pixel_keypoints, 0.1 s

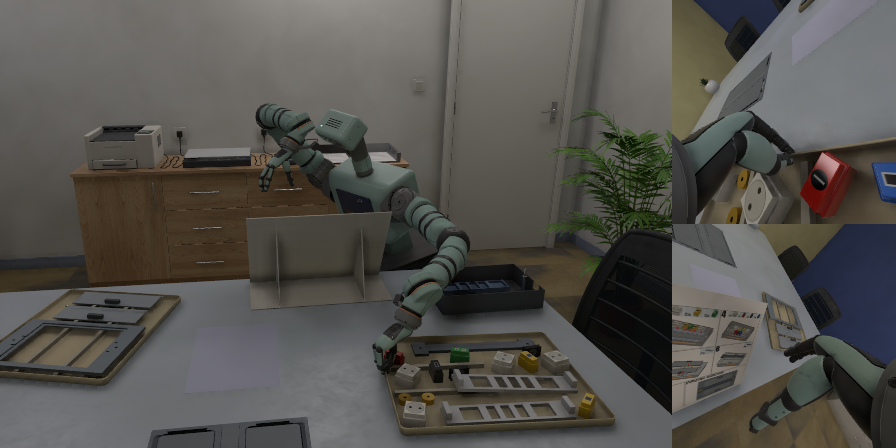R -179 -117 1743, 0 95 31, -78 20 -59, 81, tips 13 -10 103, 18 89 104, 3 90 105. L 113 334 1293, 0 95 31, 79 -19 58, 0, tips 8 -37 102, 14 -44 105, 5 -37 57. Base. Camera 742, 0 -95 -31

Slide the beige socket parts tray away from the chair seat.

R441385501455438500428446500 L551634522553701521547705523t510474485i507529481m500500498 B500500500
